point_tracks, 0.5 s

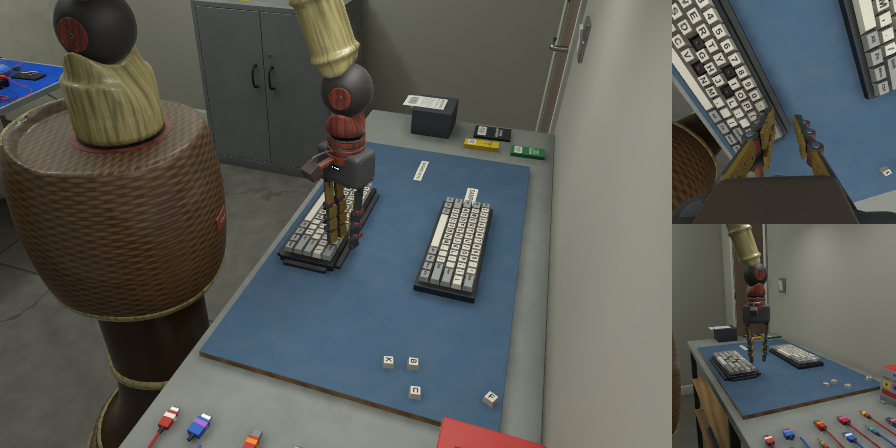R 17 18 993, 0 82 58, 74 39 -55, 28. Base. Camera 657, 0 -82 -57
0: (344.9, 176.6, 0.924)
1: (334.6, 227.9, 1.006)
2: (354.1, 238.2, 0.980)
base: (0.000, 0.000, 0.000)

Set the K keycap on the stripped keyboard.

0: (370.1, 224.5, 0.806)
1: (362.1, 275.6, 0.894)
2: (372.8, 294.3, 0.856)
